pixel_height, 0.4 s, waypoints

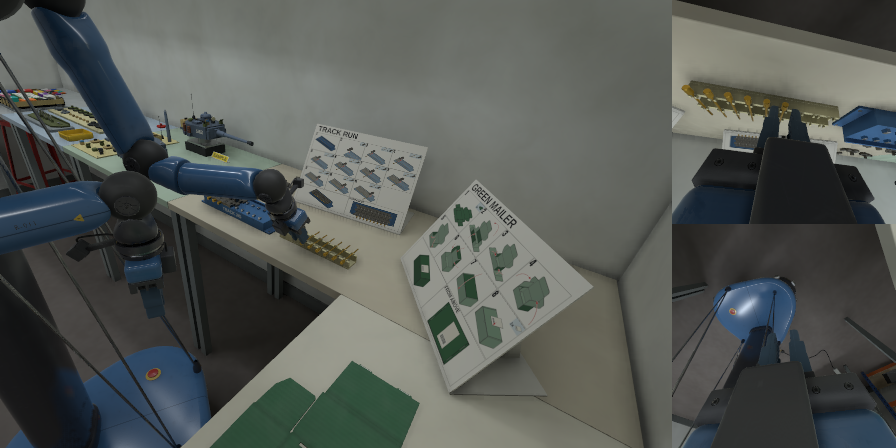R -293 459 453, 0 100 0, 44 0 -90, 18. L -56 493 787, 29 85 44, -83 0 56, 17. Base. Camera 547, 5 49 87, 100 -9 0

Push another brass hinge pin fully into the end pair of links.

R155305088 L297244026500501499500 B500500500
